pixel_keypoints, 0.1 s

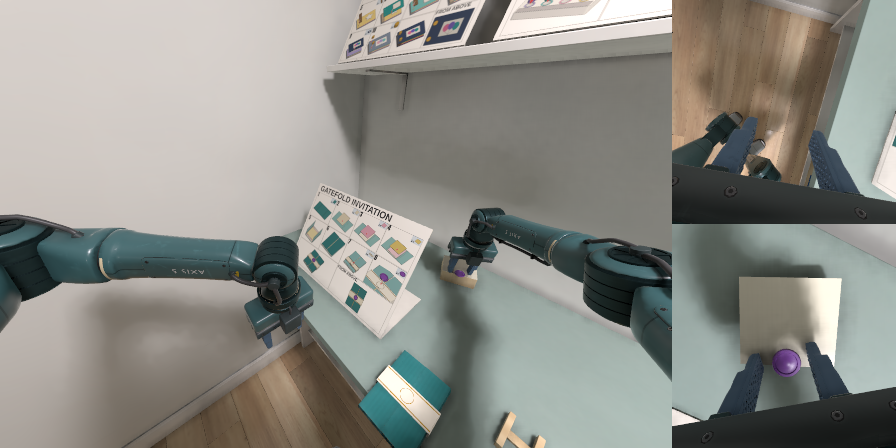R 393 143 708, 4 73 68, 98 11 -17, 46. L -108 219 459, -10 78 62, 77 -33 54, 56. Base. Camera 534, 0 -87 -50

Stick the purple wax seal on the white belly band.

R637529501612565500631568503 L444607500 B500500500
